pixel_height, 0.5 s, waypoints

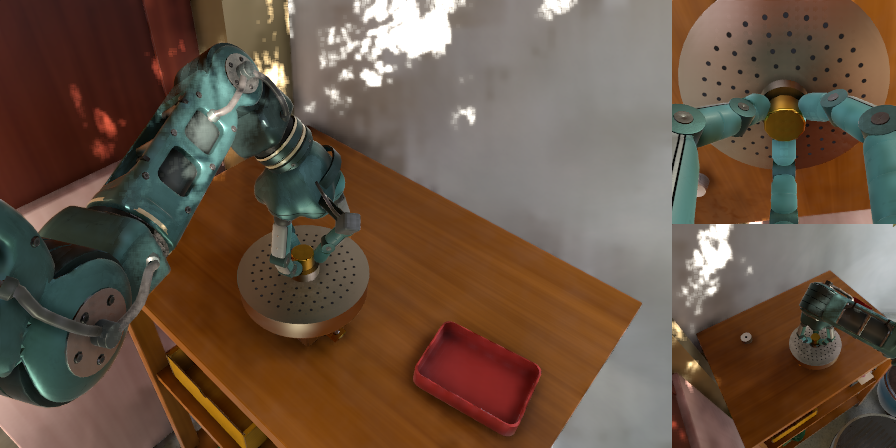R -39 470 451, -1 100 0, -100 -1 -10, 24, tips 0 -20 152, 18 10 152, -17 10 152. Camera 583, 0 68 73, 100 0 0

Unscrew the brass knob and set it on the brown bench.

R302250118501404499485t500513494i483490491m517490491
